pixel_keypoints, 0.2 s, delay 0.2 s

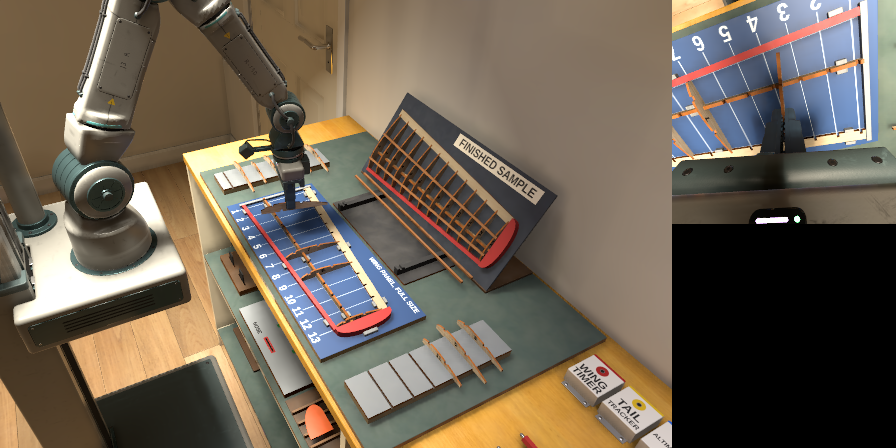R -104 -49 1219, -1 79 61, -28 -59 76, 2. Base. Camera 801, 2 -79 -62

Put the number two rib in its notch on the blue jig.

R439387543444455543441451538 B500500500
